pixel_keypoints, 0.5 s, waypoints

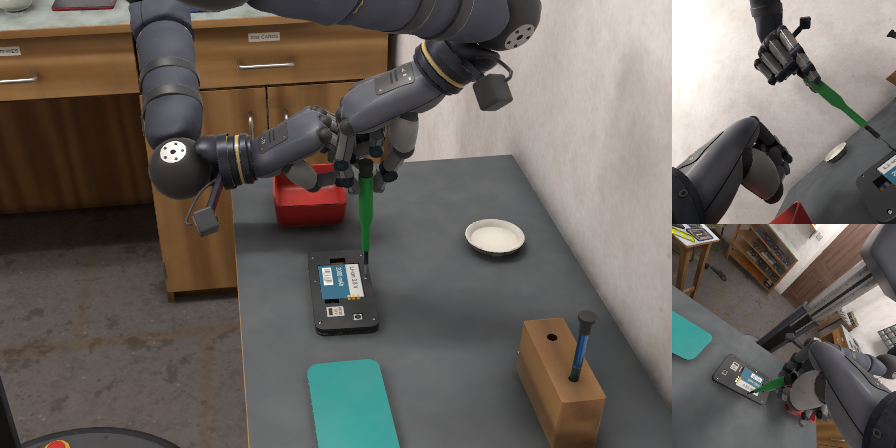R 35 -43 917, -6 76 65, -100 -3 -6, 0, tips 12 39 124, 17 62 125, 7 45 62, -10 43 56, -21 39 53. L 38 -62 1043, 86 32 40, -50 67 55, 0, tips 21 -44 81, 17 -48 124, 6 -44 74, -10 -40 66, -23 -38 60. Base. Camera 1489, -1 -83 -56

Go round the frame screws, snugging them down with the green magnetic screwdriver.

R540300501541447500522443504t506521492i503479492m500500500r500499500l501500500 L443366500t500500500i500500501m500500501r500500500l500500500 B500500500
